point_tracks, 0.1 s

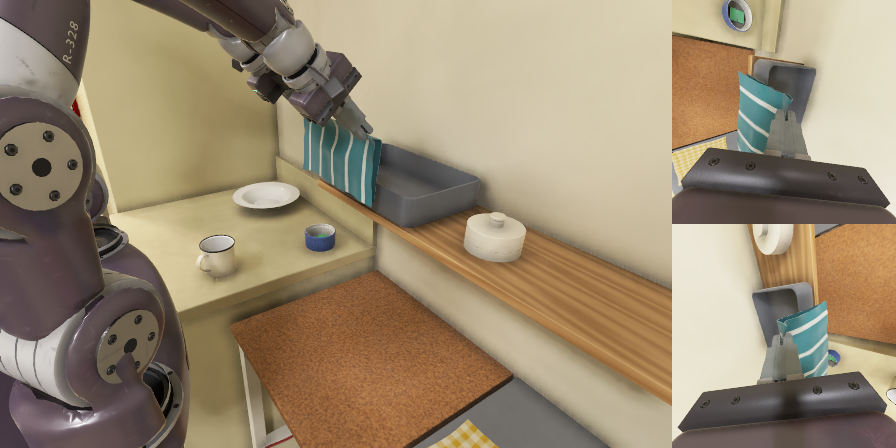R 41 -154 661, 59 46 66, -61 80 -1, 2. L -54 -229 808, 58 47 66, 61 -79 3, 2. Base. Camera 1473, 0 -89 -46
0: (313.9, 76.8, 0.581)
1: (364.2, 122.9, 0.661)
2: (355.9, 133.8, 0.661)
10: (265.9, 63.4, 0.728)
11: (311.2, 103.5, 0.808)
12: (304.3, 112.2, 0.807)
base: (0.000, 0.000, 0.000)

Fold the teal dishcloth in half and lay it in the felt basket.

0: (334.6, 64.6, 0.590)
1: (383.9, 108.3, 0.669)
2: (376.9, 118.5, 0.670)
10: (282.7, 54.1, 0.738)
11: (327.5, 91.5, 0.818)
12: (321.7, 99.9, 0.818)
